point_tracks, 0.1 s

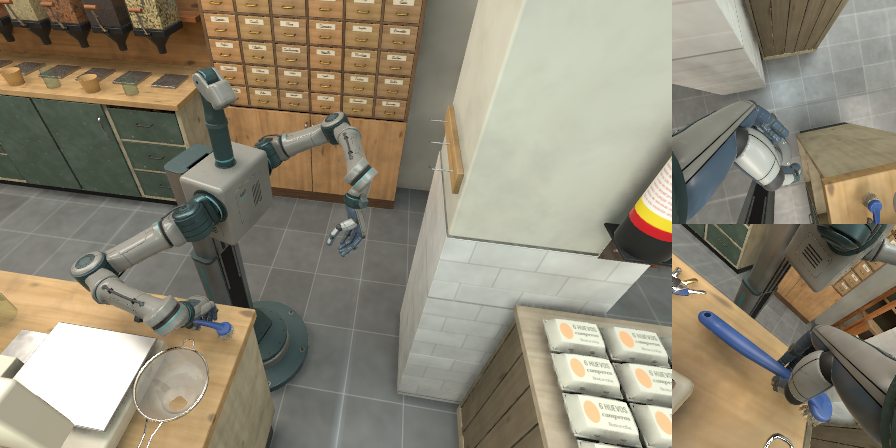R -392 284 1052, -1 74 67, 16 -66 73, 8, tips 15 35 122, 21 61 123, 5 56 122, -13 55 119, -27 63 107. L 5 67 1067, -70 71 12, -63 -53 -56, 44, tips 15 -18 122, 21 -77 123, 4 -77 123, -12 -78 120, -27 -80 107. Camera 1897, 2 -73 -68
0: (187.9, 296.2, 0.972)
1: (196.5, 325.9, 1.042)
2: (200.8, 317.4, 1.063)
3: (0.015, 0.035, 0.122)
4: (0.021, 0.061, 0.123)
5: (0.005, 0.056, 0.122)
6: (-0.013, 0.055, 0.119)
7: (-0.027, 0.063, 0.107)
10: (365.7, 217.0, 1.052)
11: (329.5, 240.6, 1.049)
12: (343.4, 251.5, 1.085)
13: (0.015, -0.018, 0.122)
14: (0.021, -0.077, 0.123)
15: (0.004, -0.077, 0.123)
16: (-0.012, -0.078, 0.120)
17: (-0.027, -0.080, 0.107)

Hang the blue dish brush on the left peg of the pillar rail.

0: (186.4, 293.0, 0.962)
1: (195.9, 321.8, 1.035)
2: (199.0, 315.8, 1.049)
3: (0.016, 0.045, 0.118)
4: (0.021, 0.056, 0.122)
5: (0.005, 0.054, 0.121)
6: (-0.013, 0.054, 0.119)
7: (-0.027, 0.065, 0.107)
10: (365.8, 217.0, 1.052)
11: (329.5, 240.6, 1.049)
12: (343.5, 251.5, 1.085)
14: (0.021, -0.078, 0.123)
15: (0.004, -0.078, 0.123)
